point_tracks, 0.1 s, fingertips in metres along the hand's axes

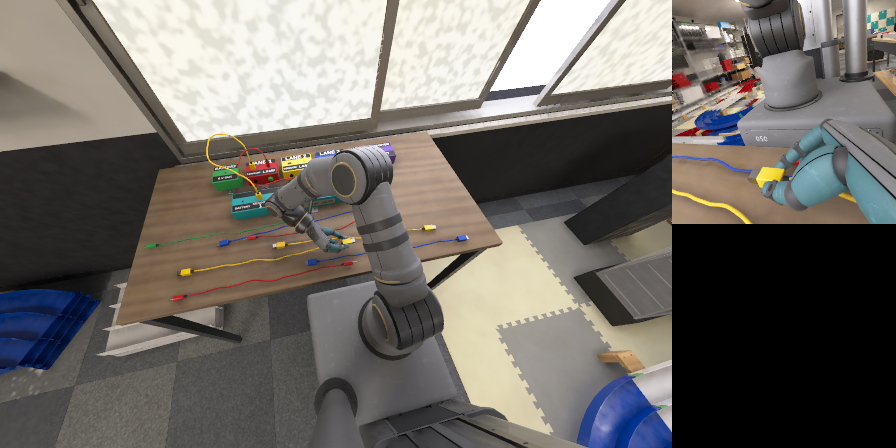R 25 54 660, 83 15 53, 18 83 -52, 4, tips 13 27 105, 13 50 106, 5 37 58. Base. Camera 626, 0 -53 -85
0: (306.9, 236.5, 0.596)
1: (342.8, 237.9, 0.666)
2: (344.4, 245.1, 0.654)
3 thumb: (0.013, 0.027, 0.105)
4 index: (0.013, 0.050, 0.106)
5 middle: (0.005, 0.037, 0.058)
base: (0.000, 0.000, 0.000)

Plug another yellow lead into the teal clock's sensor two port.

0: (305.7, 232.7, 0.578)
1: (342.9, 235.2, 0.647)
2: (344.3, 241.2, 0.637)
3 thumb: (0.013, 0.036, 0.103)
4 index: (0.014, 0.041, 0.104)
5 middle: (0.005, 0.037, 0.055)
